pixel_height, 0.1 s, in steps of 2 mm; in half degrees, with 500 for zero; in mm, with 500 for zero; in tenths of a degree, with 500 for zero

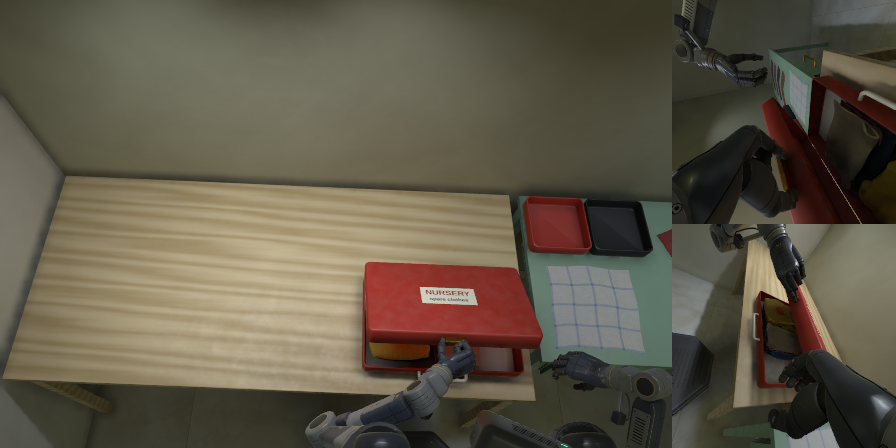R 656 1457 299, 0 100 0, -84 0 55, 40, tips 15 20 124, 21 74 126, 4 75 126, -13 75 122, -27 76 109. L 358 1437 392, 4 52 85, -100 0 5, 29, tips 11 -17 124, 17 -77 129, 6 -45 63, -10 -42 56, -22 -41 51. Base. Camera 2450, 2 89 46, 100 -3 0

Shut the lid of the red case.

R567380496500500500501t500500500i500500500m500499500r500499500l500500500 L453349496500500500471t505469496i500519493m500500500r500499499l500500500 B500500500
